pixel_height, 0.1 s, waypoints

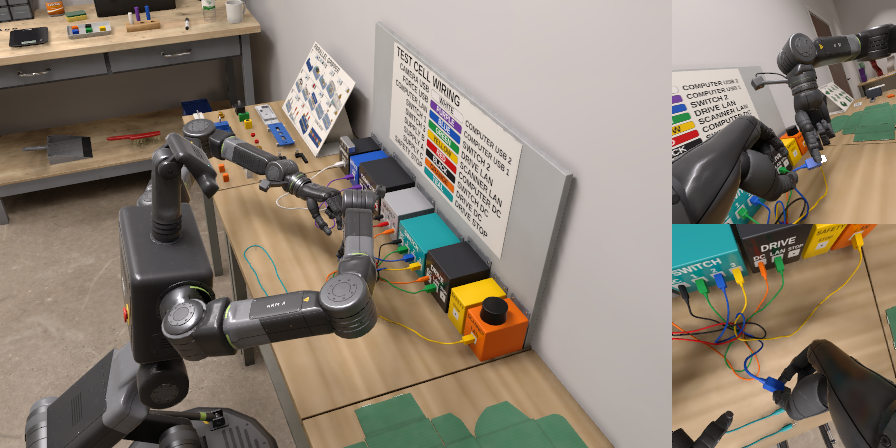R 17 1034 1259, -53 70 47, 62 70 -35, 0, tips 15 36 124, 16 56 125, 7 45 63, -10 43 56, -22 42 51. L -9 993 1331, 39 72 -58, -69 64 33, 13, tips 15 -27 124, 15 -66 125, 7 -44 74, -10 -40 66, -22 -39 60. Base. Camera 1183, 0 59 81, 100 0 0

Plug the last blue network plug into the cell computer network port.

R343257148500500500501t507538479i508462476m500499501r500500500l500500500 L336233182496511495499t500500500i500499501m500500500l500500500 B500500500
